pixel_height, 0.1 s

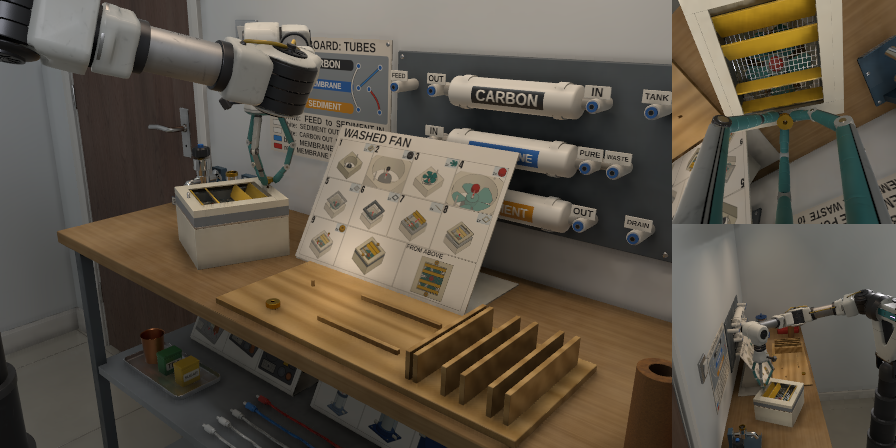R -154 364 1388, 0 100 0, 30 0 95, 20, tips 0 -15 199, 15 9 199, -14 9 199. Base. Camera 513, 0 32 95, 100 1 0

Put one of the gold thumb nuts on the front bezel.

R267180144500500500486t500507498i489495496m510495497 B500500500
